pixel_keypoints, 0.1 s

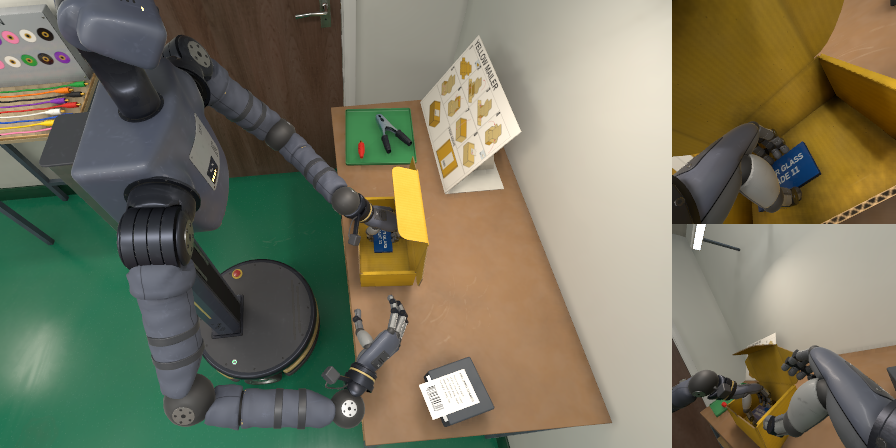R 90 193 906, -9 -68 73, 88 -40 -26, 70, tips 15 4 124, 21 90 125, 4 89 125, -13 90 121, -27 92 108. L 143 42 1170, 7 48 88, -100 4 6, 49, tips 14 -11 124, 21 -75 125, 4 -75 125, -12 -71 121, -28 -71 109. Base. Camera 1901, -4 -51 -86

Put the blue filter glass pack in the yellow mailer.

R547695500519634501558612499t500501500i500499501m500499500r500500500l500501500 L548490504537520503555520504t500498500i500500500m500500500l500500500 B500500500
